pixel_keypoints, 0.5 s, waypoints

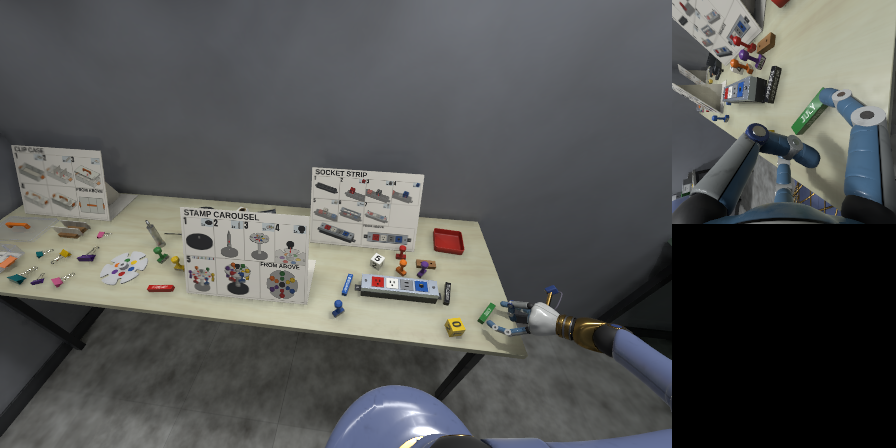R 492 253 827, -59 -6 81, 34 88 32, 74, tips 0 29 102, 46 27 149, -46 27 149. Base. Camera 822, 0 -73 -68

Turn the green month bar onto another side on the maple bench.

R702642521653602515659642520t500500500i509505498m492505498 B500500500
